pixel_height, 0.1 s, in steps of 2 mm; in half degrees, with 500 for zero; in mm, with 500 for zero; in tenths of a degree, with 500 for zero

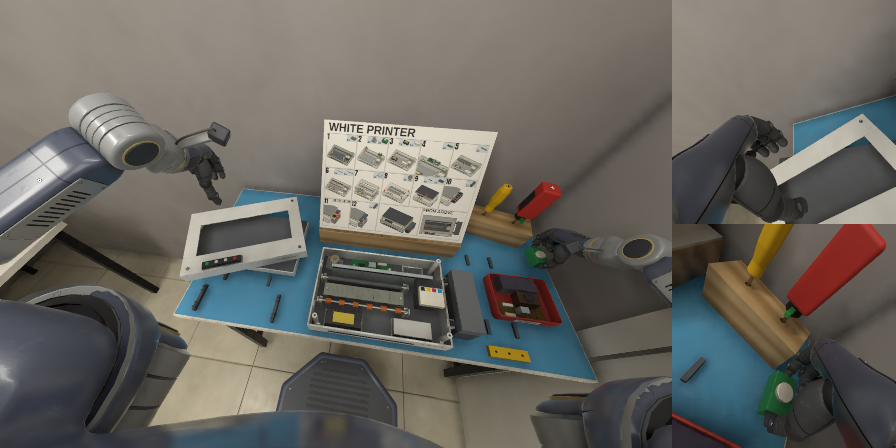R 585 572 317, -2 100 1, 15 -1 99, 30, tips 15 15 124, 14 76 125, 6 44 64, -10 40 58, -21 40 52. L -272 358 379, 4 100 4, 24 2 -97, 68, tips 15 -5 124, 21 -88 126, 3 -88 126, -12 -88 122, -27 -90 109. Base. Camera 1431, 0 80 60, 100 0 0

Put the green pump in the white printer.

R530252440500482500485t501524495i503476494m500501499r499501499l500500500 L217185536500500500501t500500500i500500500m500500500r500500500l500499500 B500500500
